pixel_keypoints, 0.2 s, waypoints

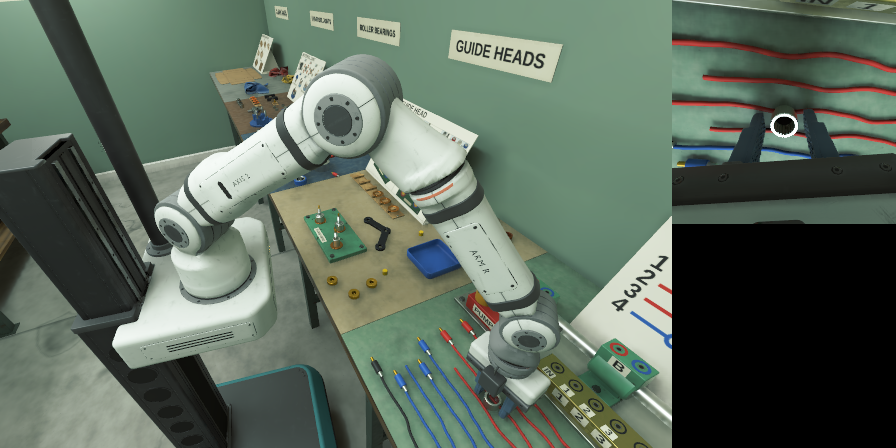R 280 312 592, 6 81 59, 54 47 -70, 40. Base. Camera 637, -6 -80 -59

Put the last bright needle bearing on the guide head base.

R671702500646746486663771514
